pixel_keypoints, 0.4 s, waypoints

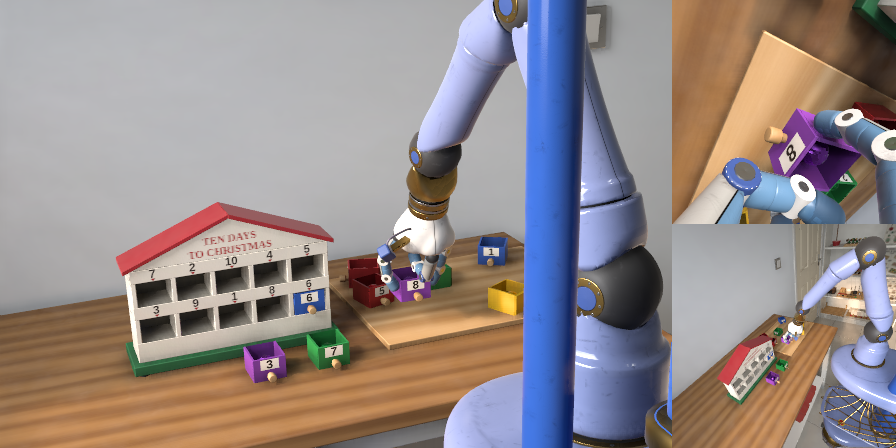R 128 96 1563, -5 79 61, -28 -59 75, 48, tips 0 29 102, 32 15 148, -30 14 148. Base. Camera 683, -5 -95 -32

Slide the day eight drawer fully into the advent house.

R518530440516643445505608439t500500500i490498498m510499498 B500500500
